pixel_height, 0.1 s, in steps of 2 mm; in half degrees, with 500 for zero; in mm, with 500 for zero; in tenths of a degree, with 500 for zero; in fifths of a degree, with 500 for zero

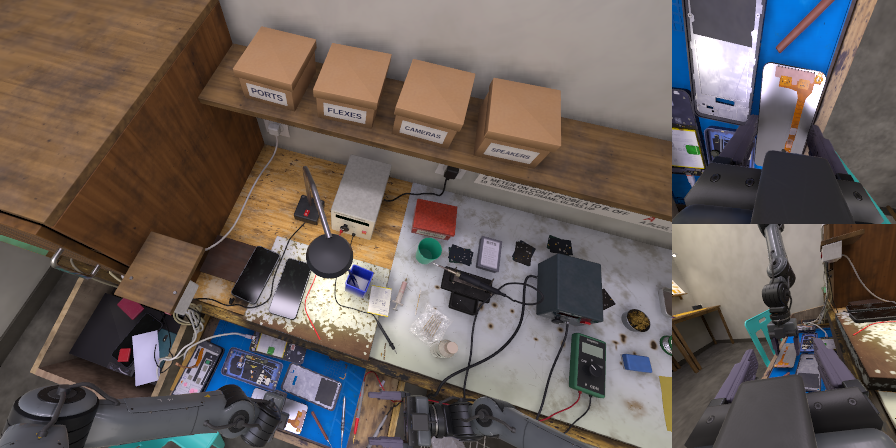R 87 855 -104, -100 0 4, 4 0 100, 80. L -162 1004 -106, 0 100 0, -29 0 -96, 71. Base. Head -6 66. Camera 1749, 0 91 41, 100 0 0

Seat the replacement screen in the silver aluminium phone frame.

R372416447 L273411389499500499496 B500500500 E501500
